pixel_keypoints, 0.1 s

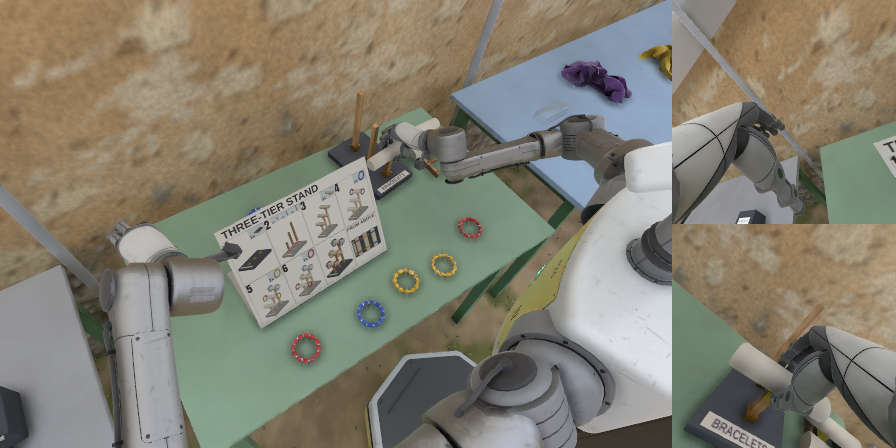R 163 -220 1247, -25 31 92, -62 -78 10, 34, tips 14 23 134, 25 74 136, 7 74 136, -11 74 131. L -327 59 742, -32 31 89, 69 72 0, 104, tips 9 10 133, 25 -112 135, 6 -113 135, -11 -113 131. Base. Camera 1038, 4 -56 -83

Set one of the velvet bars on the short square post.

R568361500556399501548384500t501506499i499497499m500498500r500499500 L314520500343584500296511500 B500500500
